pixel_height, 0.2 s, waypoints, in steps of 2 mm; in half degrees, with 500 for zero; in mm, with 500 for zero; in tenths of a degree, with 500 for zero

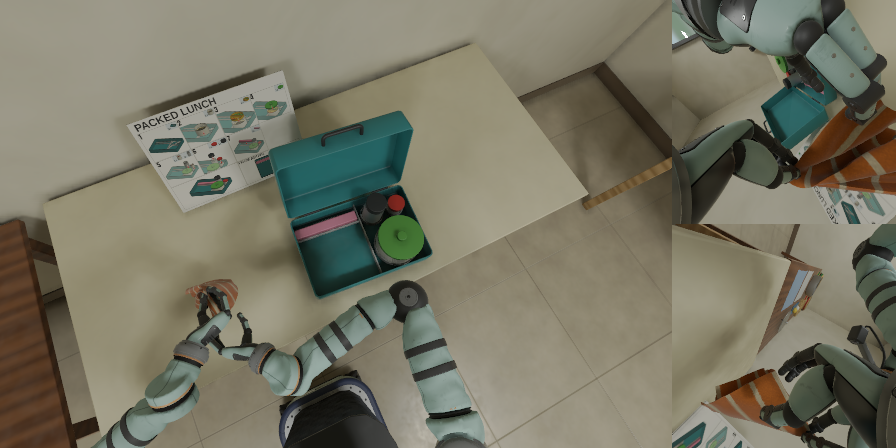R -209 862 45, -38 34 86, -91 0 -40, 44, tips 12 11 104, 18 68 106, 3 68 105. L -235 782 100, -38 35 86, -91 1 -41, 0, tips 13 -30 105, 18 -41 105, 3 -42 105. Base. Camera 1823, 5 95 32, 100 -5 0

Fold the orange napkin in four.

R227322480t500500500i500500500m500500500 L208293520t500487495i499508497m500503498 B486553510
